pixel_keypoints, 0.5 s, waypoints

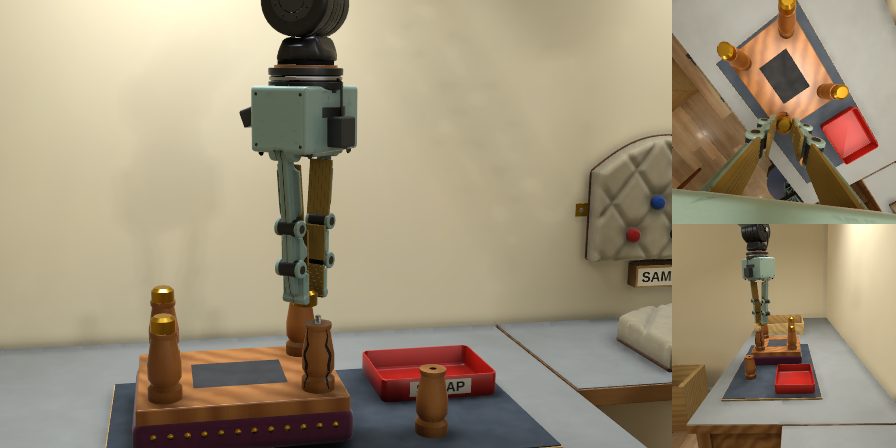R -38 70 1073, -1 98 18, 52 -15 84, 29. Base. Camera 1268, 1 -98 -18

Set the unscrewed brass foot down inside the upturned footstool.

R409508542406645553415641530 B500500500
